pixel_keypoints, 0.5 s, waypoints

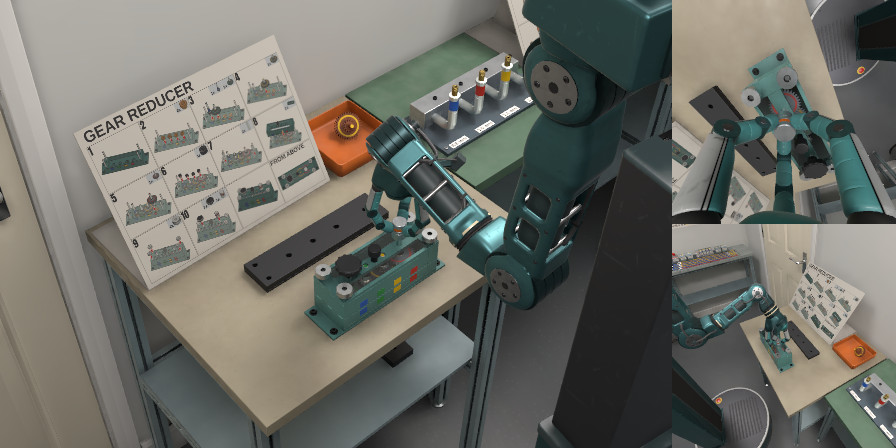R 106 -1 1578, 1 71 71, -31 68 -67, 17, tips 0 -16 151, 15 9 151, -15 9 151. Base. Camera 1243, -1 -71 -71

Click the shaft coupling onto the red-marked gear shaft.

R565423503564495500560509506t500523486i471483479m529483478 B500500500
